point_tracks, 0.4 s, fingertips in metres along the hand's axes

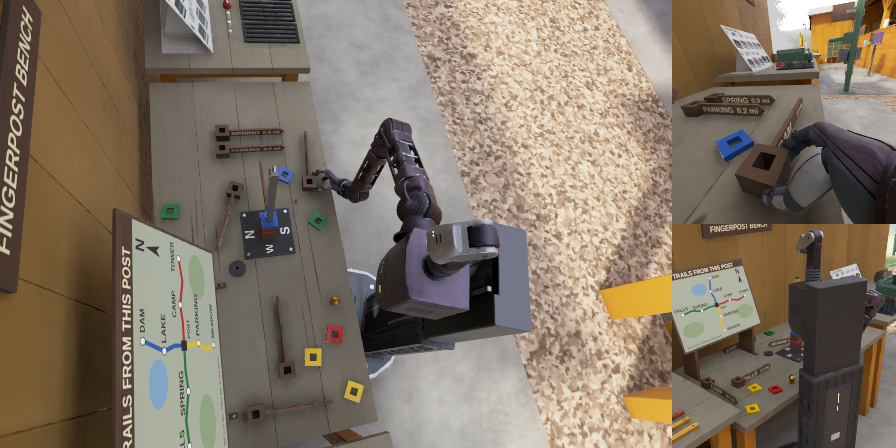R -83 -158 1444, -83 26 49, -8 -94 34, 43, tips 13 12 104, 21 68 105, 5 68 105, -8 34 50, -18 34 45. Base. Camera 1303, 20 -36 -91
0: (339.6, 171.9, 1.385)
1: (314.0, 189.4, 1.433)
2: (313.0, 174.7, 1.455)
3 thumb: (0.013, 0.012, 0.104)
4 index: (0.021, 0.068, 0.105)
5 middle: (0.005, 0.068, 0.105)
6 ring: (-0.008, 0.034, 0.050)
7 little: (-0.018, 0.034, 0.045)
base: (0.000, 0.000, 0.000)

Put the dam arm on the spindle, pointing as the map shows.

0: (339.9, 171.3, 1.381)
1: (314.2, 187.1, 1.432)
2: (313.4, 175.8, 1.449)
3 thumb: (0.017, 0.058, 0.084)
4 index: (0.018, 0.041, 0.098)
5 middle: (0.004, 0.043, 0.096)
6 ring: (-0.008, 0.035, 0.047)
7 little: (-0.018, 0.035, 0.043)
